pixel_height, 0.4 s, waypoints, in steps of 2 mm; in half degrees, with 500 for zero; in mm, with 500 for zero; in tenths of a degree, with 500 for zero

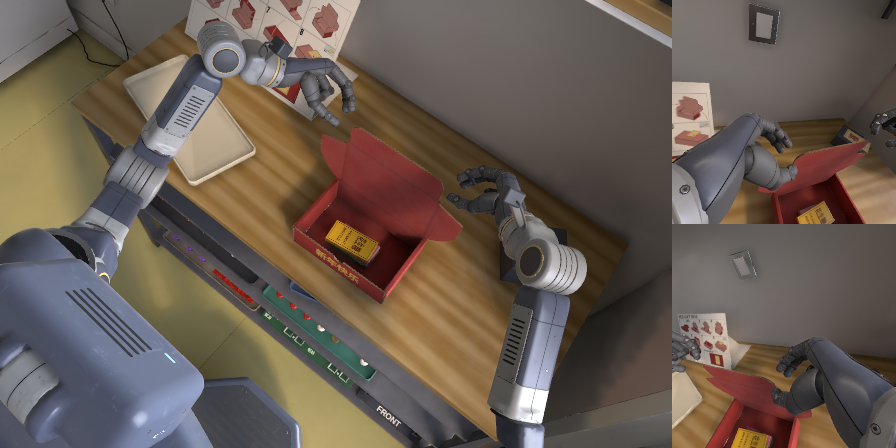R 270 779 458, -61 66 44, 58 0 81, 24, tips 15 27 124, 24 67 125, 7 67 125, -10 40 66, -22 39 60. L 67 779 609, 58 68 -45, -60 -1 -80, 25, tips 15 -27 125, 24 -67 125, 7 -66 125, -10 -40 66, -22 -39 60. Base. Camera 1889, 7 89 44, 100 -8 0

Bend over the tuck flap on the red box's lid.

R460187555501503503500t500500500i500500500m500500500r500500499l500500499 L341110555496499496501t500500500i500500500m500500500r500499500l500500500 B500500500
